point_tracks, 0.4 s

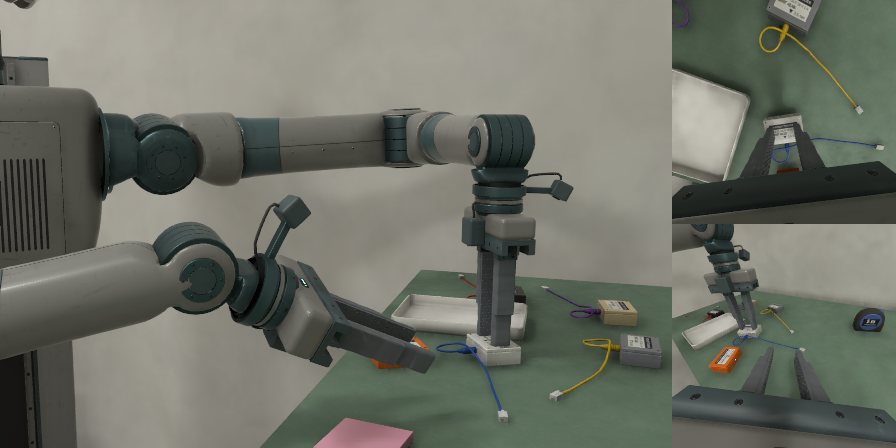R 80 133 756, 81 36 45, 32 38 -87, 39. L 215 147 959, -1 99 15, 20 15 -97, 36. Camera 323, 1 -99 -15
0: (317.5, 312.2, 0.702)
1: (398.6, 332.1, 0.782)
2: (420.9, 361.2, 0.730)
10: (495.8, 244.3, 0.941)
11: (500.9, 336.9, 0.932)
12: (484.1, 324.8, 0.986)

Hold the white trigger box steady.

0: (318.1, 313.0, 0.701)
1: (399.2, 332.9, 0.781)
2: (421.6, 362.1, 0.730)
10: (493.2, 252.1, 0.914)
11: (493.8, 347.5, 0.906)
12: (485.4, 333.9, 0.961)
